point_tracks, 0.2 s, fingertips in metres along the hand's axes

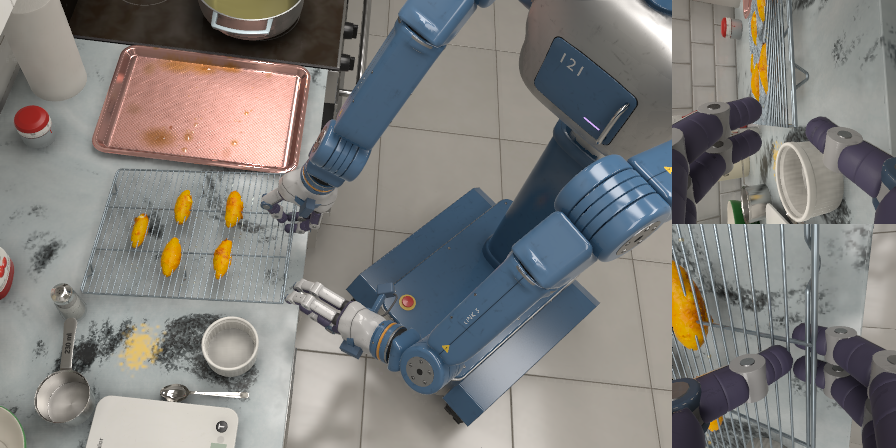R -90 -9 1138, -42 41 81, 90 28 32, 0, tips 0 -4 137, 12 13 145, -12 13 145. L -52 122 1041, -79 -30 53, 30 57 77, 27, tips 0 23 145, 12 -22 147, -12 -22 147. Camera 1981, 8 -48 -87
0: (309.5, 186.2, 1.040)
1: (277.3, 216.3, 1.134)
2: (288.1, 219.6, 1.141)
3 thumb: (0.000, -0.004, 0.137)
4 index: (0.012, 0.013, 0.145)
5 middle: (-0.012, 0.013, 0.145)
10: (364.2, 329.9, 0.978)
11: (306.9, 307.6, 1.060)
12: (296.9, 293.2, 1.023)
13 thumb: (0.000, 0.023, 0.145)
14 index: (0.012, -0.022, 0.147)
15 middle: (-0.012, -0.022, 0.147)

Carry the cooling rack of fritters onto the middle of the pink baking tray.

0: (308.4, 179.8, 1.023)
1: (281.5, 212.6, 1.121)
2: (292.7, 215.5, 1.126)
3 thumb: (0.000, 0.010, 0.131)
4 index: (0.012, -0.009, 0.133)
5 middle: (-0.012, -0.009, 0.133)
10: (364.0, 329.8, 0.978)
11: (306.8, 307.6, 1.060)
12: (296.7, 293.2, 1.023)
13 thumb: (0.000, 0.023, 0.146)
14 index: (0.012, -0.021, 0.147)
15 middle: (-0.012, -0.021, 0.147)
